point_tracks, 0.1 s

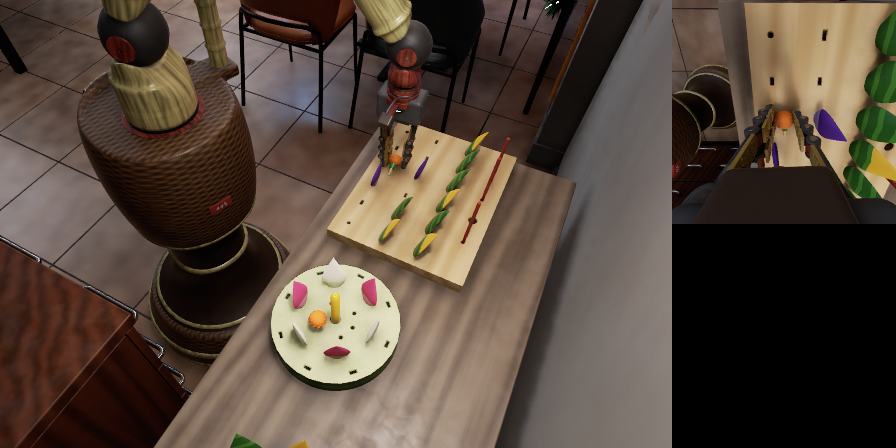R 133 -149 1068, 2 60 80, 90 33 -27, 29. Base. Camera 1640, -1 -60 -80
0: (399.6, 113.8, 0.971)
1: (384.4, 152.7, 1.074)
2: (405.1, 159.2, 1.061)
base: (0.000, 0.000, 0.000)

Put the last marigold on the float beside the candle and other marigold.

0: (400.4, 105.5, 0.955)
1: (385.2, 145.9, 1.058)
2: (405.6, 152.3, 1.045)
